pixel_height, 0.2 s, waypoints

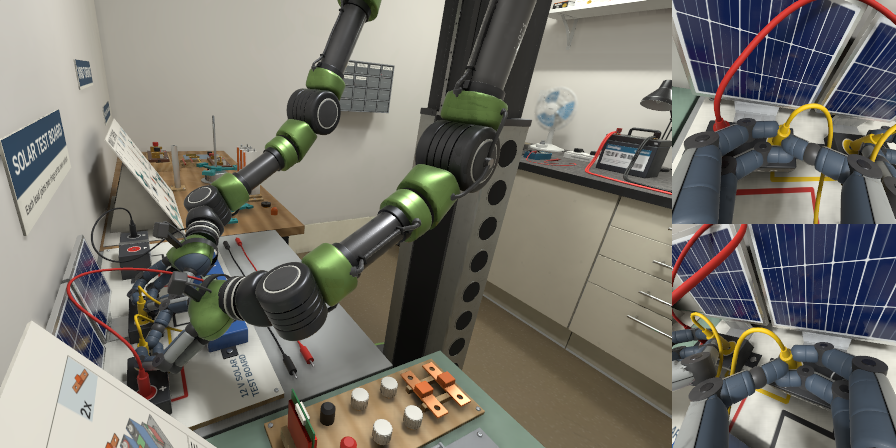R -286 365 470, -44 54 -72, -79 16 60, 0, tips 0 -5 127, 12 15 132, -12 -2 126. L -242 365 382, -81 55 -23, -39 -19 90, 0, tips 0 6 127, 12 -13 132, -12 3 126. Base. Camera 421, 3 37 93, 100 -8 0

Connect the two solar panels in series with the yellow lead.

R143312052500500500500t500519483i500478486m500491493 L143352052500500500500t500481484i500523486m500509493
